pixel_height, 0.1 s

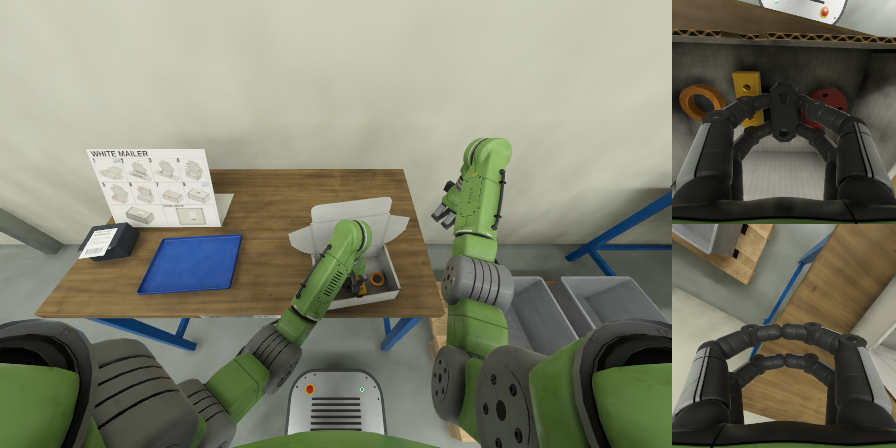R 354 569 452, 0 100 1, -83 0 -55, 0, tips 18 -8 130, 18 5 130, -18 6 130, -18 -7 130. L 37 694 306, 0 100 -1, -99 -1 -17, 23, tips 18 19 146, 18 -20 146, -18 -19 146, -18 20 145. Base. Head 0 52. Camera 729, 0 79 61, 100 0 0

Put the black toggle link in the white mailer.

R444221161500500500500t500501499i500497499m500498499r500503499 L346281021501500499485t500472486i500540477m500538478r500463480 B500500500
